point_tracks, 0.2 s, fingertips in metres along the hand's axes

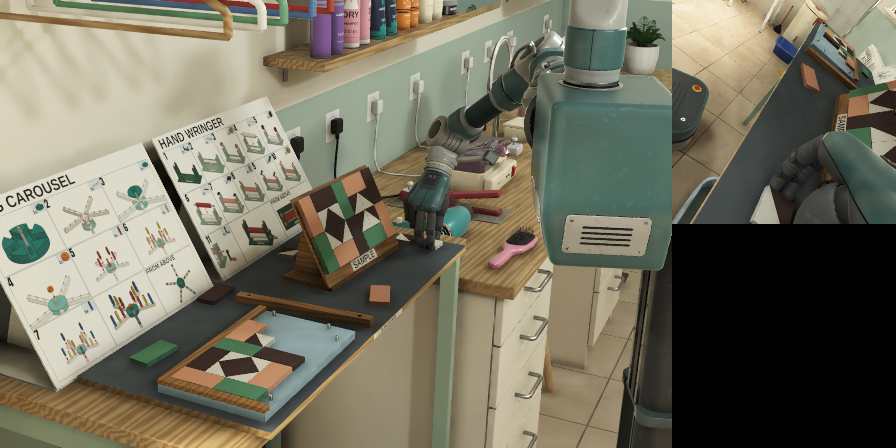R 194 34 1968, -2 94 33, -47 28 -83, 31, tips 15 16 125, 24 63 126, 6 62 125, -10 40 59, -21 40 54. Base. Camera 1609, 1 -94 -34
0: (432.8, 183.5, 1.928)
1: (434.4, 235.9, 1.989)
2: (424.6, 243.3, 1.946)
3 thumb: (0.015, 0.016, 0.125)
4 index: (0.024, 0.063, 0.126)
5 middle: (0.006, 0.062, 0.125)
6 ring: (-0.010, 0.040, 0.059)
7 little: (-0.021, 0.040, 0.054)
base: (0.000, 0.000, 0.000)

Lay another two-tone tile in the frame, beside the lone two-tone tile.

0: (431.4, 174.0, 1.914)
1: (431.8, 228.2, 1.968)
2: (424.4, 233.3, 1.938)
3 thumb: (0.016, 0.032, 0.122)
4 index: (0.023, 0.055, 0.124)
5 middle: (0.006, 0.056, 0.123)
6 ring: (-0.010, 0.041, 0.057)
7 little: (-0.021, 0.040, 0.053)
